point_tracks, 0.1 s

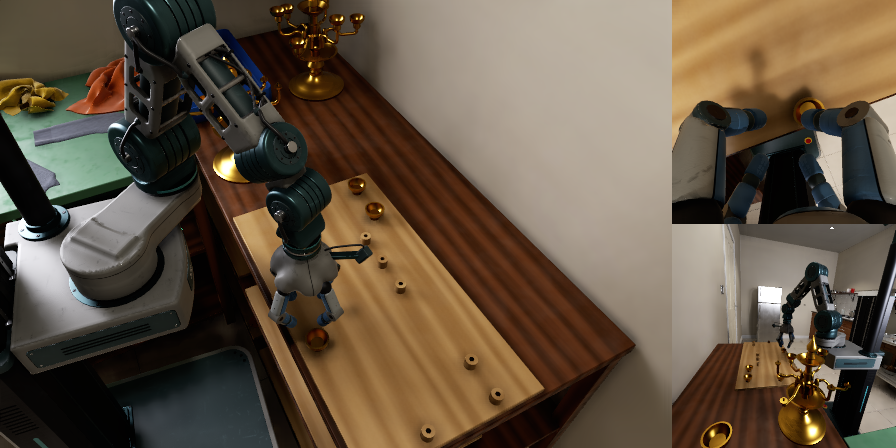R -52 144 914, 0 69 73, -67 54 -51, 58, tips 0 -39 157, 38 0 157, 0 38 157, -38 0 157. Base. Camera 853, -1 -69 -72
0: (302.6, 261.7, 0.827)
1: (320.6, 291.2, 0.934)
2: (290.0, 318.5, 0.894)
3: (0.000, -0.039, 0.157)
4: (0.038, 0.000, 0.157)
5: (0.000, 0.038, 0.157)
6: (-0.038, 0.000, 0.157)
base: (0.000, 0.000, 0.000)

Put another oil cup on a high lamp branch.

0: (310.5, 278.2, 0.819)
1: (329.4, 307.3, 0.924)
2: (296.9, 334.0, 0.886)
6: (-0.039, 0.000, 0.157)
